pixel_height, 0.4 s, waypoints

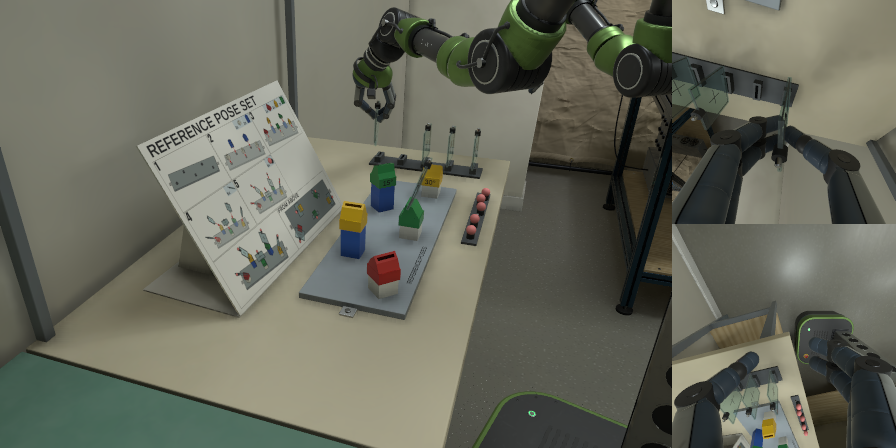R 465 370 1448, -2 99 -10, 87 -3 -48, 54, tips 0 -36 145, 12 35 146, -12 35 146. L 98 410 1344, 14 92 36, -98 6 21, 0, tips 0 7 144, 12 -8 146, -12 -8 146. Base. Camera 550, 0 47 88, 100 0 0

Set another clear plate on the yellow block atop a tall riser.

R518085181500500500501t500500500i500501500m500501500 L360111194506452474500t500473484i500525486m500524487 B500500500
